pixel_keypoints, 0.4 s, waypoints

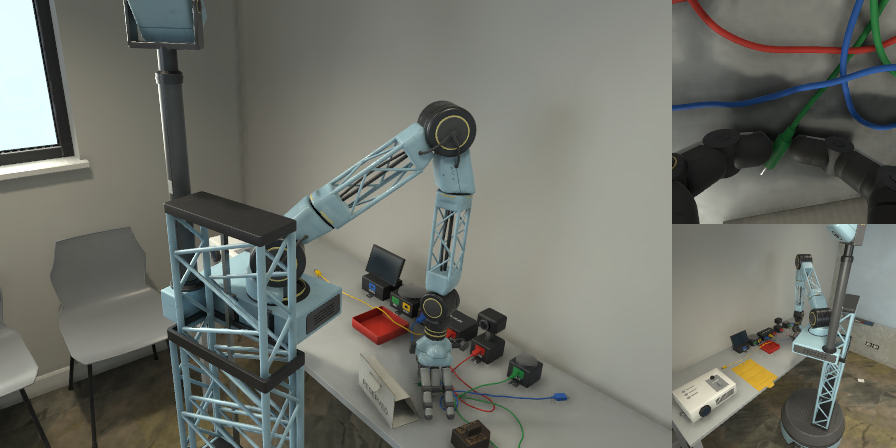R 256 464 1503, -7 93 37, 12 38 -92, 12, tips 0 -21 157, 30 122 159, 0 14 159, -30 125 157. Base. Camera 1794, 2 -93 -38

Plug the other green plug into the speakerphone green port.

R594688499588737495590744503t500520489i500490508m500472481r500488509 B500500500
